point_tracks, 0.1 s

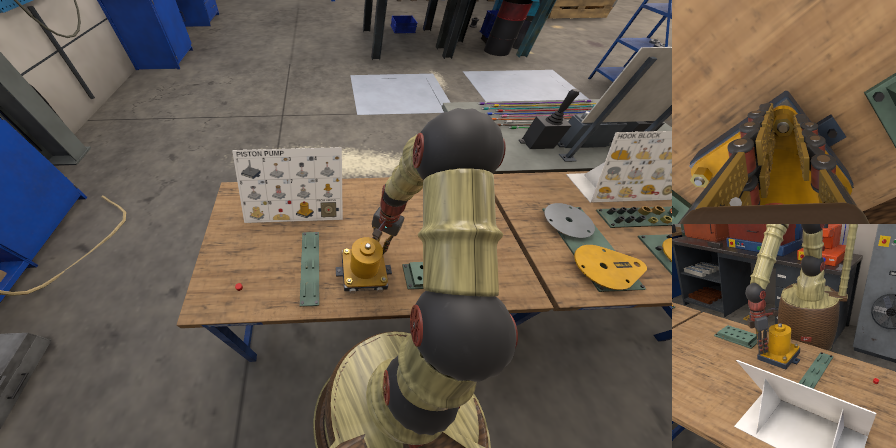R 162 89 984, -5 65 76, 86 42 -30, 20. Base. Camera 1737, 0 -61 -79
0: (384.9, 226.2, 0.893)
1: (373.8, 244.6, 0.990)
2: (383.5, 249.3, 0.978)
base: (0.000, 0.000, 0.000)

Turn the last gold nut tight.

0: (384.7, 226.2, 0.893)
1: (374.8, 245.1, 0.989)
2: (382.1, 248.7, 0.980)
